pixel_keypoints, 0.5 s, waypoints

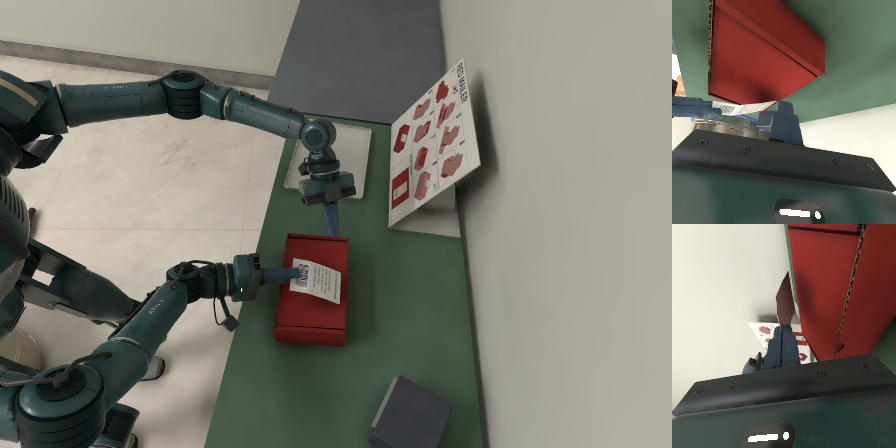R -88 103 846, 93 -4 37, -28 58 76, 0. L -5 15 910, 15 94 30, 93 -23 28, 0. Base. Camera 867, 8 -60 -79

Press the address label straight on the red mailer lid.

R397589528456578523453587528 L489477456 B500500500
